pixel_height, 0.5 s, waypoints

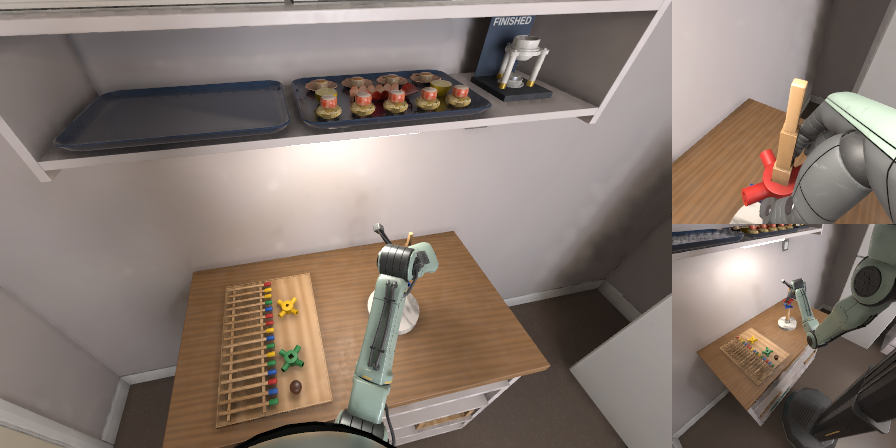R 202 676 557, -16 88 44, 94 0 35, 28, tips 19 24 148, 20 87 150, 8 54 76, -14 51 68. Base. Head -11 43. Camera 948, 0 68 73, 100 0 0

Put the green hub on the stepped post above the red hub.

R407260293500500500505t500497500i500505500m500499512r500498511 B500500500
